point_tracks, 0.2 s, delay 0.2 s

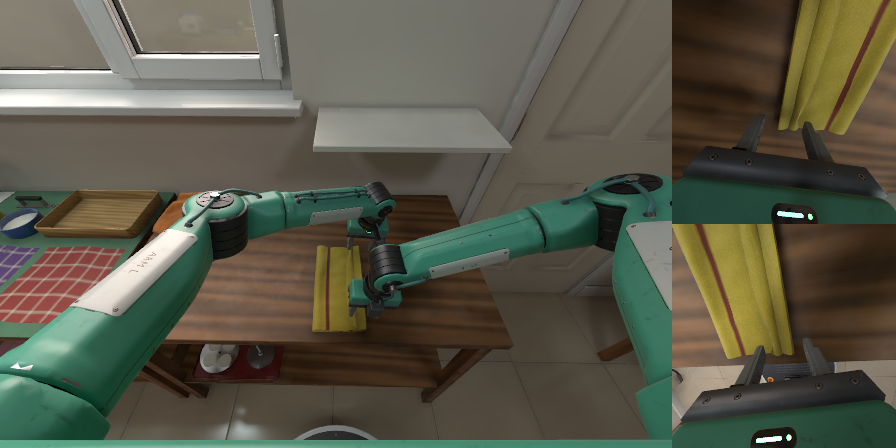R 72 222 662, -14 66 74, 99 9 11, 56. L 75 69 815, -13 62 77, -99 -9 -10, 56. Base. Head 0 45. Camera 680, 0 -70 -71
0: (375.8, 288.4, 0.573)
1: (348.8, 310.0, 0.658)
2: (378.1, 311.6, 0.666)
10: (368.0, 221.1, 0.722)
11: (347.1, 244.3, 0.811)
12: (371.0, 246.2, 0.819)
base: (0.000, 0.000, 0.000)
head: (-0.001, 0.785)

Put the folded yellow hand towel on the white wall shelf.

0: (370.9, 287.0, 0.570)
1: (347.6, 309.5, 0.657)
2: (377.4, 310.1, 0.662)
10: (364.5, 219.9, 0.719)
11: (346.4, 244.3, 0.810)
12: (370.6, 245.2, 0.814)
